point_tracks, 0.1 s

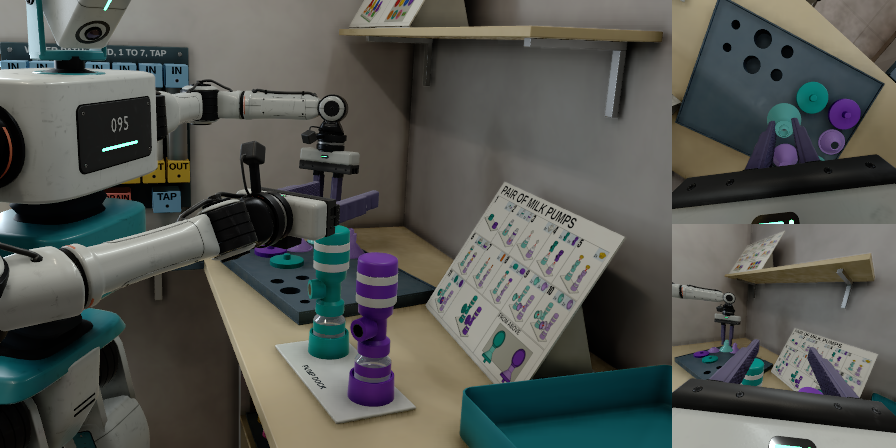R 8 -42 1055, 53 -19 83, 85 16 -51, 90. L -26 -3 1641, -8 98 16, -89 -14 43, 29. Base. Camera 529, 3 -97 -25
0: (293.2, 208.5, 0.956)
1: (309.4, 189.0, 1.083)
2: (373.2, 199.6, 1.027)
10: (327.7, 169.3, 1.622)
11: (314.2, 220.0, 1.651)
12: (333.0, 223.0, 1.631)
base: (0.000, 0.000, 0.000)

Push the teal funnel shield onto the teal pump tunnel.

0: (293.4, 208.6, 0.956)
1: (309.5, 189.1, 1.083)
2: (373.3, 199.7, 1.027)
10: (335.2, 164.0, 1.585)
11: (319.2, 216.4, 1.596)
12: (334.5, 218.9, 1.579)
